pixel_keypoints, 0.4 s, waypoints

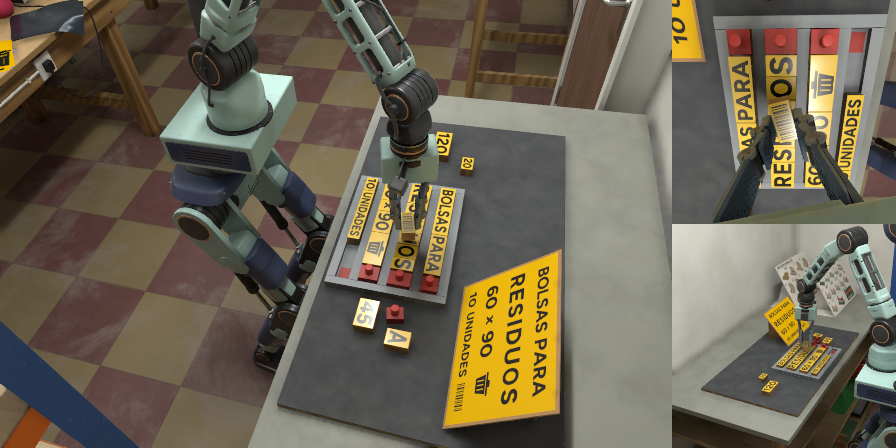R 139 -12 1012, 9 66 75, -100 4 8, 25. Base. Camera 869, -8 -66 -75

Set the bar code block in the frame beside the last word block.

R515447498528515496510510500 B500500500
